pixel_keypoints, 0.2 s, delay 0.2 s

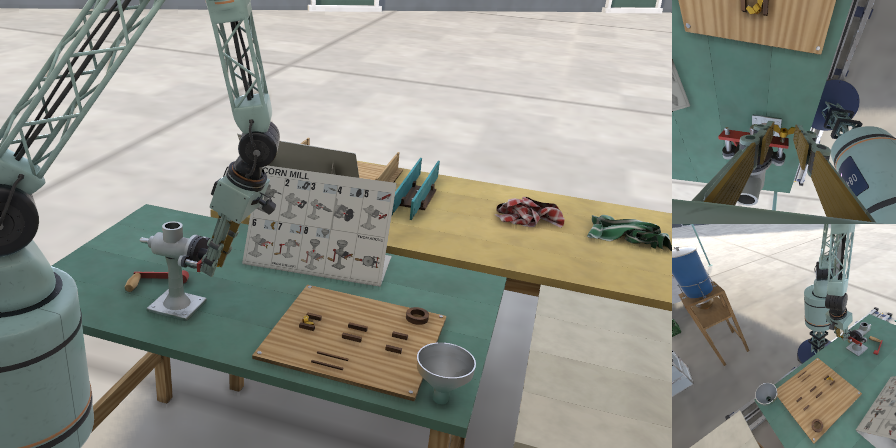R -293 89 1678, -37 79 49, -31 39 -87, 40. Base. Camera 1010, 5 -90 -43

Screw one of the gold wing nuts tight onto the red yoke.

R390494501381546499371560503 B500500500
